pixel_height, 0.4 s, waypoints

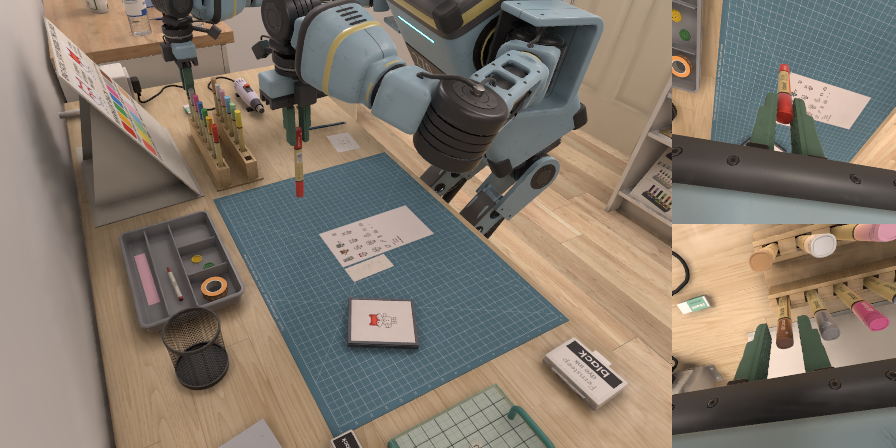R -367 508 1118, -1 100 -1, 46 0 -89, 29. L -65 424 738, 0 100 0, 85 0 53, 15. Base. Camera 652, 1 65 76, 100 -1 0

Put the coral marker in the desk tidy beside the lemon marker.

R188070186500500500529 L290126230500525500485 B500500500
